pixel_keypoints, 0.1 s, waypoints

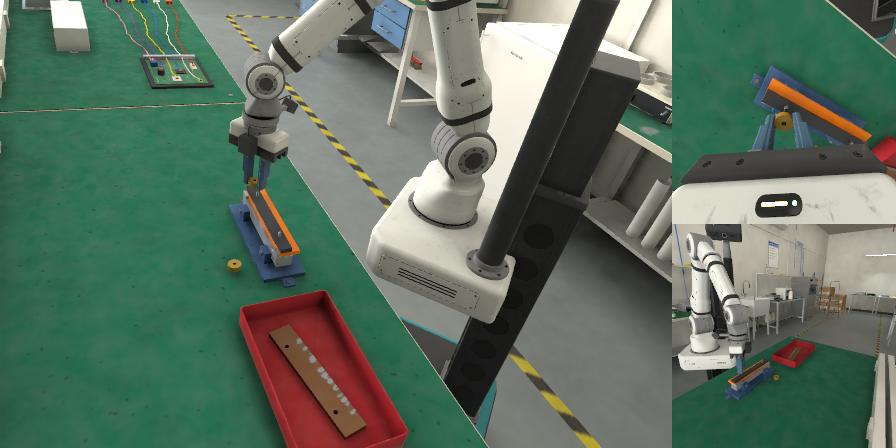R -167 -90 1077, -17 80 58, 85 42 -33, 25. Base. Camera 689, 15 -80 -59

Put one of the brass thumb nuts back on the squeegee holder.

R426360507418434503425440511 B500500500
